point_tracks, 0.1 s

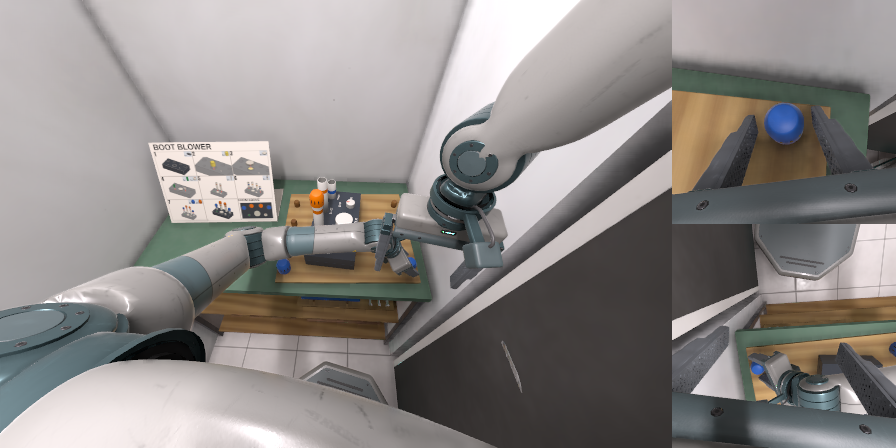R 149 88 417, 0 63 78, -97 -20 16, 128. L 246 134 752, 55 40 73, 25 75 -61, 65. Camera 708, 0 -63 -78
0: (438.2, 231.7, 0.324)
1: (457.1, 279.8, 0.405)
2: (375.6, 261.4, 0.429)
10: (395.6, 251.8, 0.665)
11: (414.3, 274.0, 0.727)
12: (402.8, 252.3, 0.778)

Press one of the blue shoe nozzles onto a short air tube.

0: (437.9, 231.7, 0.324)
1: (456.9, 279.9, 0.405)
2: (375.4, 261.4, 0.429)
10: (395.8, 252.7, 0.669)
11: (414.3, 274.7, 0.731)
12: (402.9, 253.1, 0.782)
